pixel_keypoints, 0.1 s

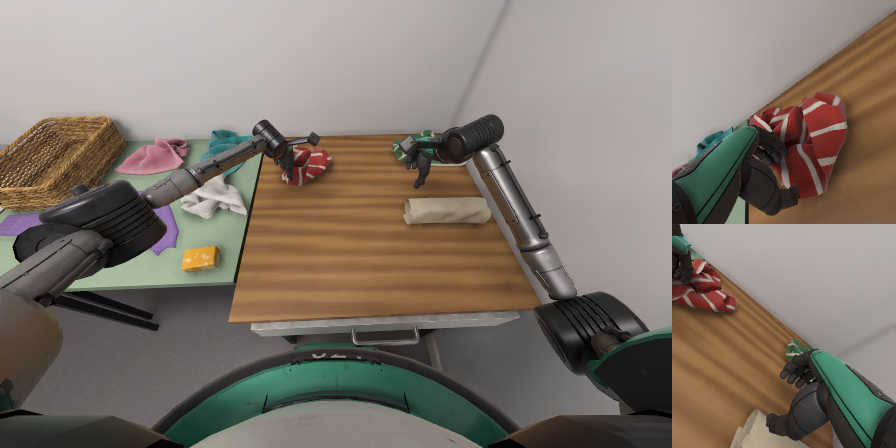R 206 -131 592, -1 52 85, -7 -85 52, 52, tips 15 13 125, 21 80 125, 4 80 125, -13 80 122, -27 83 110. L -150 -177 741, 1 57 82, 14 82 -56, 44, tips 15 -18 124, 21 -77 125, 4 -76 125, -13 -77 122, -28 -79 109. Base. Head 0 52. Camera 1348, 0 -57 -82

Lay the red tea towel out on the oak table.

R593367500580438504573412497t500500500m500500500r500500500 L447372505454432500454410507t500500500i500500500m500500500r500500500l500500500 B500500500
